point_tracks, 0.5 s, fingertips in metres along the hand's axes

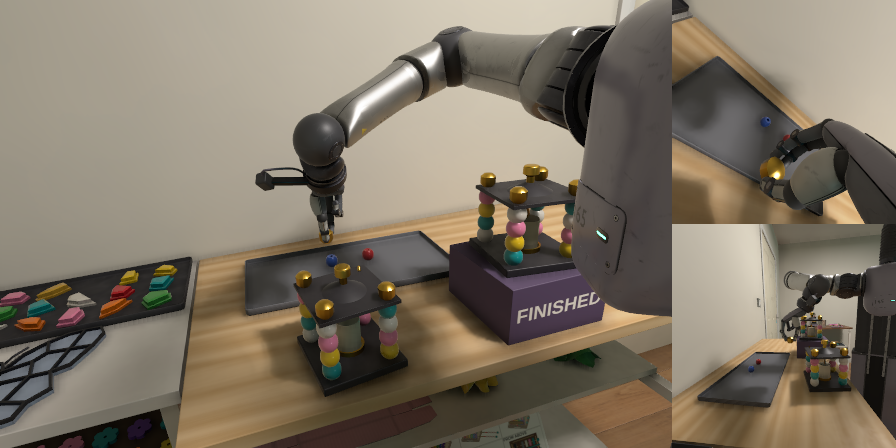R -17 15 679, 8 93 36, 5 -37 93, 17, tips 12 23 104, 20 53 105, 5 53 104, -8 36 47. Base. Camera 1239, -9 -93 -36
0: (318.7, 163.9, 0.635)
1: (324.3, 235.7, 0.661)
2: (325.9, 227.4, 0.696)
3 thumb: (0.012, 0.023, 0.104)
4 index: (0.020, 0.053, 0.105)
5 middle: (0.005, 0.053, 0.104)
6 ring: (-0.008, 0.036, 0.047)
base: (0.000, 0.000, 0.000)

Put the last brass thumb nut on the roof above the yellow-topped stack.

0: (351.2, 177.1, 0.582)
1: (355.8, 252.6, 0.615)
2: (357.4, 246.4, 0.636)
3 thumb: (0.014, 0.037, 0.100)
4 index: (0.019, 0.045, 0.103)
5 middle: (0.005, 0.048, 0.102)
